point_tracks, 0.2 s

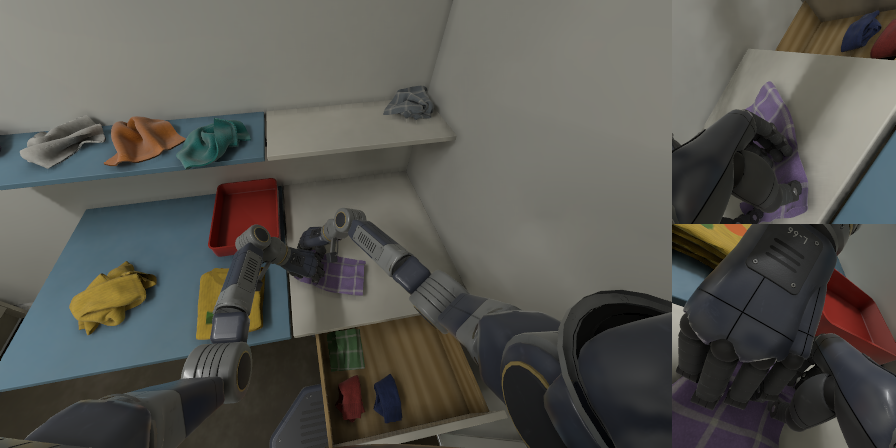R -77 108 858, -1 60 80, -98 -17 12, 23, tips 15 28 124, 21 66 125, 4 66 125, -12 65 122, -28 66 109. L -87 170 809, 8 47 88, -98 -13 16, 30, tips 14 -21 124, 21 -66 125, 4 -66 125, -13 -64 122, -27 -68 109. Base. Head -10 52. Camera 1519, 0 -61 -79
0: (309.4, 234.9, 0.762)
1: (318.3, 256.3, 0.855)
2: (305.8, 253.9, 0.860)
3: (0.015, 0.028, 0.124)
4: (0.021, 0.066, 0.125)
5: (0.004, 0.066, 0.125)
6: (-0.012, 0.065, 0.122)
7: (-0.028, 0.066, 0.109)
10: (300.0, 263.9, 0.704)
11: (300.1, 275.1, 0.813)
12: (315.2, 277.7, 0.805)
13: (0.014, -0.021, 0.124)
14: (0.021, -0.066, 0.125)
15: (0.004, -0.066, 0.125)
16: (-0.013, -0.064, 0.122)
17: (-0.027, -0.068, 0.109)
base: (0.000, 0.000, 0.000)
head: (-0.174, 0.906)

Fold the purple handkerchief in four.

0: (311.3, 236.6, 0.766)
1: (318.9, 257.7, 0.859)
2: (308.6, 255.7, 0.863)
3: (0.015, 0.031, 0.124)
4: (0.021, 0.061, 0.125)
5: (0.004, 0.062, 0.125)
6: (-0.012, 0.058, 0.122)
7: (-0.028, 0.061, 0.109)
10: (301.2, 264.6, 0.708)
11: (301.9, 276.0, 0.816)
12: (315.9, 278.4, 0.808)
13: (0.015, -0.021, 0.124)
14: (0.021, -0.062, 0.125)
15: (0.004, -0.062, 0.125)
16: (-0.012, -0.058, 0.122)
17: (-0.027, -0.063, 0.109)
